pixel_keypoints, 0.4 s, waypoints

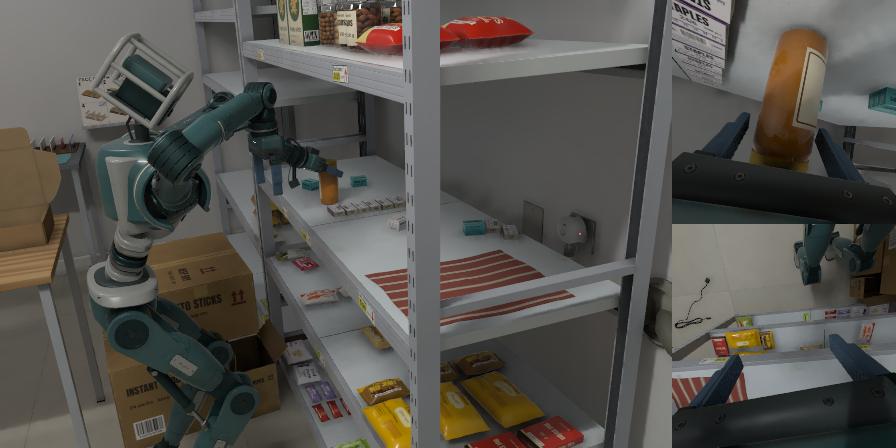R -161 -95 1426, 6 94 34, -44 -28 85, 110. L -19 -170 1924, 71 26 66, -62 -23 75, 84. Base. Camera 601, -6 -94 -34

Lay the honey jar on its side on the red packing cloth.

R427365500 L467416505487430497499435513
